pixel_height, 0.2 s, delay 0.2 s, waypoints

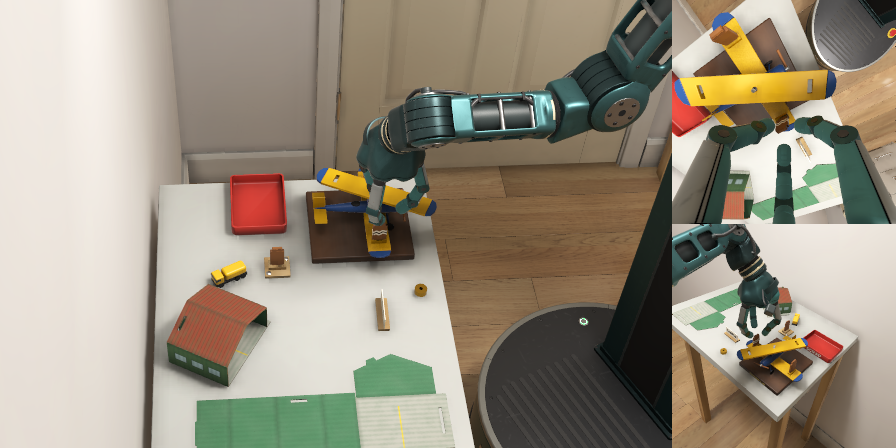R 121 1246 1174, 0 100 1, 58 1 -82, 30, tips 0 -22 153, 20 12 153, -21 12 153. Base. Camera 1362, 3 74 67, 100 -4 0

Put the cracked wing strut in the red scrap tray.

R386211109500500500482t500509497i490494496m510495497 B500500500
